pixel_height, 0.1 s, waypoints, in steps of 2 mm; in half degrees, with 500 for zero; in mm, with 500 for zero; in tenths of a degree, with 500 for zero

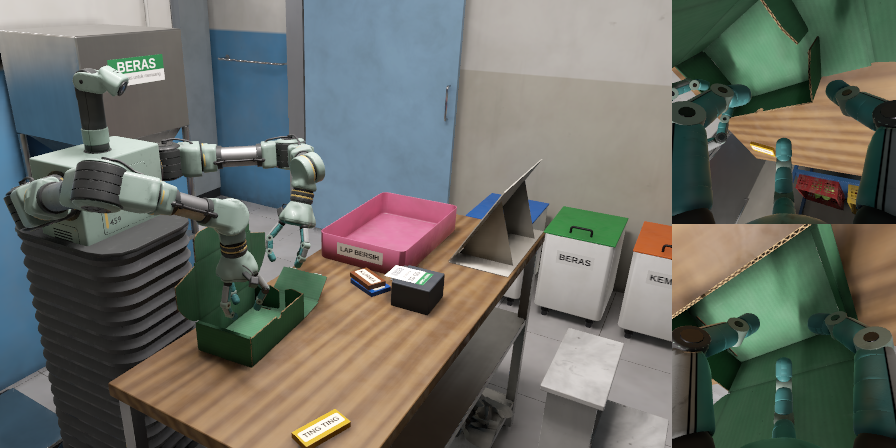R -219 705 1206, 5 99 10, -100 5 -6, 51, tips 0 -34 147, 29 17 146, -29 17 146. L -116 655 1359, -19 91 -38, 40 42 81, 74, tips 0 51 147, 37 -21 147, -36 -21 147. Base. Camera 1664, 0 38 93, 100 -1 0

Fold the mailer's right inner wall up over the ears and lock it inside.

R246327444494501503501t500500500i500500500m500500500 L302245504497500502471t500485499i486508499m513508499 B500500500
